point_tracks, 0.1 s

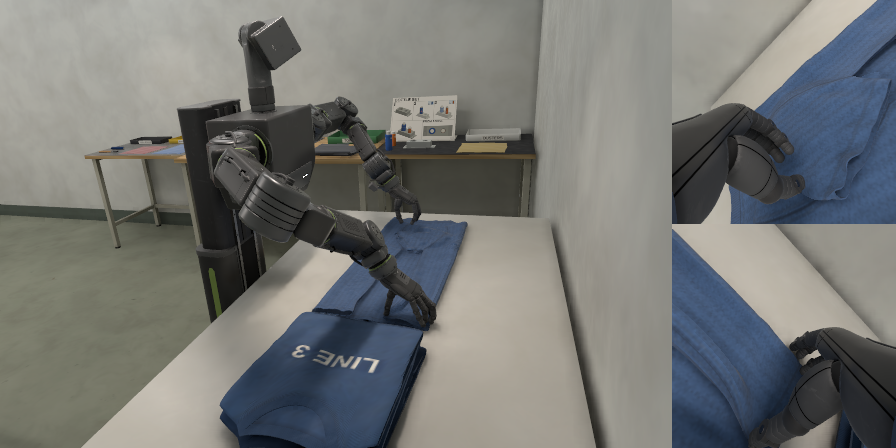R 158 205 1055, 1 93 36, 94 11 -31, 81, tips 12 -5 104, 17 99 99, 4 97 100, -10 82 103, -23 81 90. L 229 -11 1508, 7 94 34, -94 -5 33, 22, tips 12 -22 104, 18 -57 105, 3 -57 105, -11 -57 102, -23 -58 92. Base. Camera 583, -8 -94 -34
0: (407.5, 266.1, 1.011)
1: (383.2, 310.1, 1.070)
2: (427.4, 317.8, 1.039)
3: (0.012, -0.005, 0.104)
4: (0.017, 0.099, 0.099)
5: (0.004, 0.097, 0.100)
6: (-0.010, 0.082, 0.103)
7: (-0.023, 0.081, 0.090)
10: (405.1, 183.7, 1.467)
11: (399.5, 219.3, 1.515)
12: (412.5, 219.9, 1.501)
13: (0.012, -0.022, 0.104)
14: (0.018, -0.057, 0.105)
15: (0.003, -0.057, 0.105)
16: (-0.011, -0.057, 0.102)
17: (-0.023, -0.058, 0.092)
base: (0.000, 0.000, 0.000)

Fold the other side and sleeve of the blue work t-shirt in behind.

0: (409.5, 266.6, 1.009)
1: (385.0, 310.6, 1.069)
2: (429.2, 318.4, 1.037)
3: (0.012, -0.009, 0.104)
4: (0.018, 0.089, 0.104)
5: (0.004, 0.090, 0.105)
6: (-0.010, 0.094, 0.101)
7: (-0.024, 0.087, 0.087)
10: (405.1, 183.7, 1.467)
11: (399.5, 219.3, 1.515)
12: (412.4, 219.9, 1.501)
13: (0.013, -0.021, 0.105)
17: (-0.023, -0.059, 0.092)
